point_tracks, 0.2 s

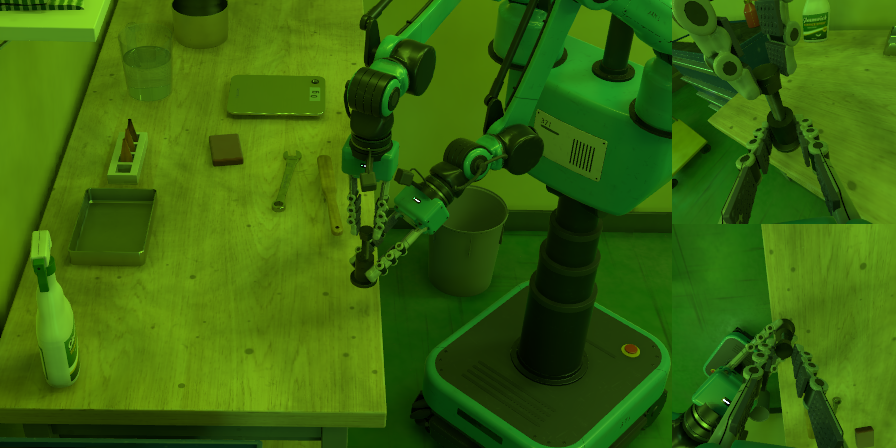R 52 1 1796, -2 79 61, -96 -19 21, 24. L 55 69 1855, -69 71 -13, -63 -49 61, 30. Camera 1275, 2 -79 -61
0: (368.9, 164.5, 1.722)
1: (378.6, 226.1, 1.791)
2: (353.1, 221.0, 1.801)
10: (414.2, 213.5, 1.871)
11: (357.8, 255.6, 1.870)
12: (376.4, 270.4, 1.840)

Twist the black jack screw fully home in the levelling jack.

0: (368.6, 164.4, 1.722)
1: (383.5, 223.5, 1.797)
2: (348.1, 223.3, 1.795)
10: (414.4, 213.0, 1.871)
11: (359.7, 256.4, 1.867)
12: (374.7, 268.4, 1.842)
